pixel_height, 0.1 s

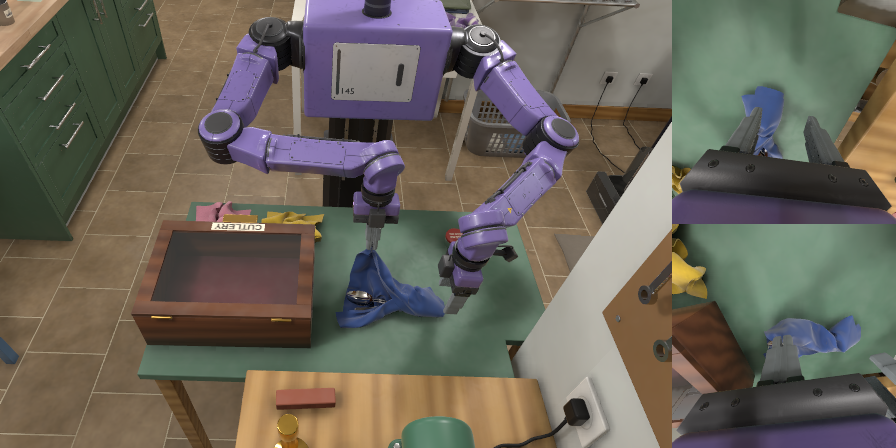R 112 805 692, 0 99 -15, 100 0 0, 2. L 274 833 572, -8 100 0, 0 0 -100, 60. Base. Camera 931, 3 73 68, 100 -4 0

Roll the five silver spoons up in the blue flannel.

R372241131501500500498 L448294097 B500500500
